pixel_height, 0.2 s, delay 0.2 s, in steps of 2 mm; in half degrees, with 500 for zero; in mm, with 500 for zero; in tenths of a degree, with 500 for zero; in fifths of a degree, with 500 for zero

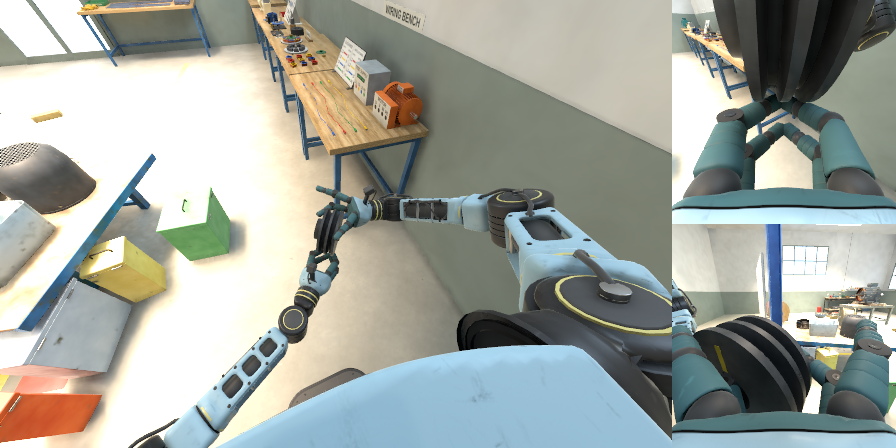R -35 460 390, -96 -17 -23, -24 0 97, 112, tips 19 -94 114, 19 80 125, -19 16 129, -19 -27 130. L -21 578 336, 35 14 93, 94 -1 -35, 0, tips 18 3 129, 19 -7 130, -19 -5 130, -19 5 130. Base. Head -22 52. Camera 1596, 0 79 61, 100 0 0

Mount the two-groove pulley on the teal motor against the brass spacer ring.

R321212570498501500500t500501501i500500500m500498499r500496501 L328253510500500500501t501481488i500530480m500531479r500470480 B516500500
